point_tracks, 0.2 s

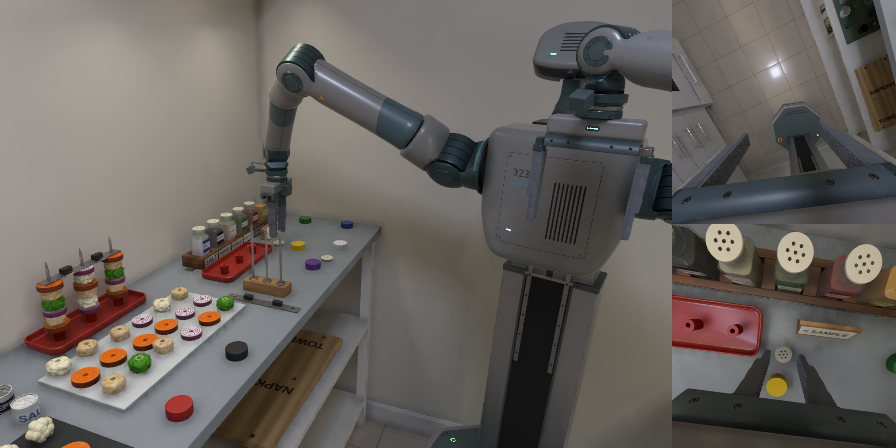R -188 21 1504, -3 95 32, 35 -30 89, 49. L 390 -4 757, -2 95 33, -80 -21 56, 128. Base. Camera 563, 2 -95 -32
0: (276.0, 193.5, 1.465)
1: (271.6, 232.8, 1.474)
2: (281.3, 226.3, 1.535)
10: (590.2, 146.7, 0.718)
11: (528.4, 211.5, 0.799)
12: (628.1, 230.6, 0.716)
base: (0.000, 0.000, 0.000)

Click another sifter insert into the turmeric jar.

0: (277.0, 197.6, 1.468)
1: (272.8, 236.8, 1.477)
2: (282.4, 230.1, 1.538)
10: (590.3, 146.8, 0.718)
11: (528.4, 211.5, 0.799)
12: (628.0, 230.7, 0.716)
